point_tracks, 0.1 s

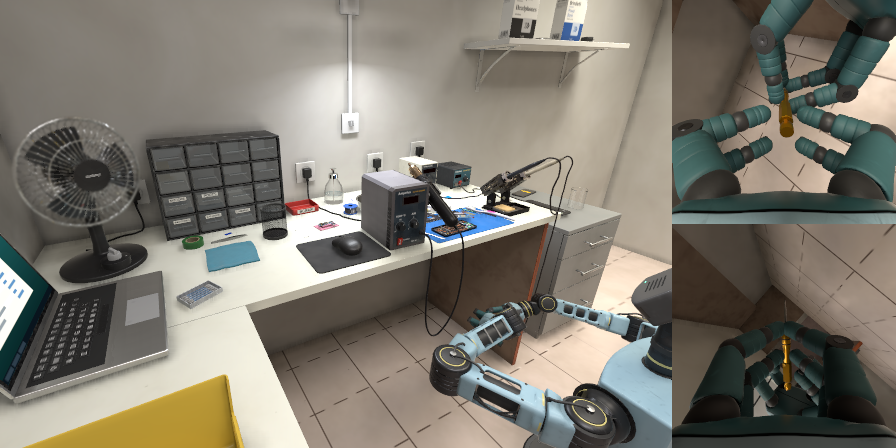R 551 367 1260, -93 37 8, 31 87 -37, 0, tips 18 -5 129, 19 6 128, -19 13 130, -19 -7 130. L 529 376 1230, 3 38 93, 74 61 -27, 22, tips 19 19 109, 19 -19 109, -19 -19 109, -19 19 109. Base. Camera 1214, -2 -92 -39
0: (516.0, 311.3, 1.250)
1: (483.2, 319.9, 1.264)
2: (485.7, 325.2, 1.256)
3: (0.018, -0.005, 0.129)
4: (0.019, 0.006, 0.128)
5: (-0.019, 0.013, 0.130)
6: (-0.019, -0.007, 0.130)
10: (495.6, 324.0, 1.119)
11: (487.0, 331.6, 1.225)
12: (477.0, 323.5, 1.236)
13: (0.019, 0.019, 0.109)
14: (0.019, -0.019, 0.109)
15: (-0.019, -0.019, 0.109)
16: (-0.019, 0.019, 0.109)
base: (0.000, 0.000, 0.000)

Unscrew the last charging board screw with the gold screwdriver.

0: (516.0, 311.3, 1.250)
1: (483.2, 319.9, 1.264)
2: (485.8, 325.2, 1.256)
3: (0.018, -0.006, 0.130)
4: (0.019, 0.007, 0.129)
5: (-0.019, 0.010, 0.129)
6: (-0.019, -0.004, 0.129)
10: (495.6, 324.1, 1.119)
11: (487.0, 331.6, 1.225)
12: (477.0, 323.6, 1.236)
15: (-0.019, -0.019, 0.110)
16: (-0.019, 0.019, 0.110)
